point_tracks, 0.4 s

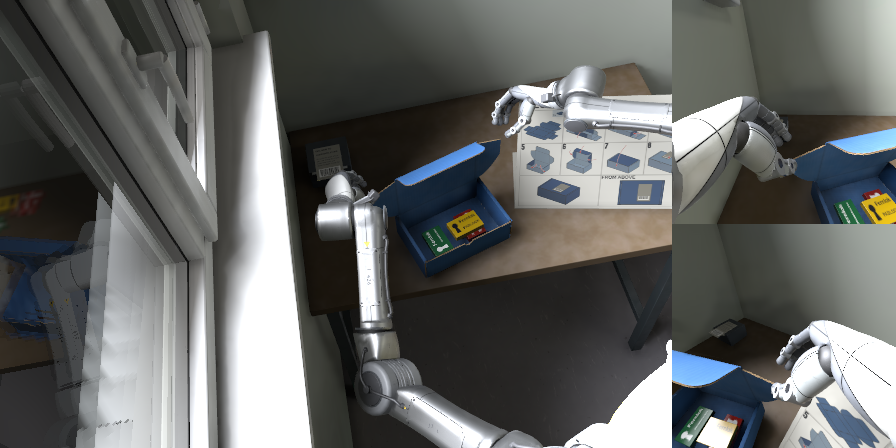R 412 -240 1696, -39 68 61, -39 -73 56, 30, tips 15 28 134, 25 74 135, 7 74 135, -11 74 132. L 67 -72 1621, 54 12 83, 50 75 -43, 30, tips 15 -28 135, 25 -74 135, 6 -74 135, -11 -75 132. Base. Camera 2373, -15 -55 -82
0: (530.8, 85.6, 1.622)
1: (508.4, 131.7, 1.682)
2: (497.7, 118.5, 1.710)
3: (0.015, 0.028, 0.134)
4: (0.025, 0.074, 0.135)
5: (0.007, 0.074, 0.135)
6: (-0.011, 0.074, 0.132)
10: (336.1, 183.5, 1.521)
11: (369.3, 200.0, 1.610)
12: (358.3, 184.4, 1.632)
13: (0.015, -0.028, 0.135)
14: (0.025, -0.074, 0.135)
15: (0.006, -0.074, 0.135)
16: (-0.011, -0.075, 0.132)
base: (0.000, 0.000, 0.000)

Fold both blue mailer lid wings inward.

0: (530.9, 85.5, 1.623)
1: (508.5, 131.6, 1.682)
2: (497.8, 118.5, 1.710)
3: (0.015, 0.027, 0.134)
10: (335.0, 174.9, 1.565)
11: (370.9, 194.9, 1.642)
12: (362.1, 179.8, 1.668)
14: (0.024, -0.074, 0.135)
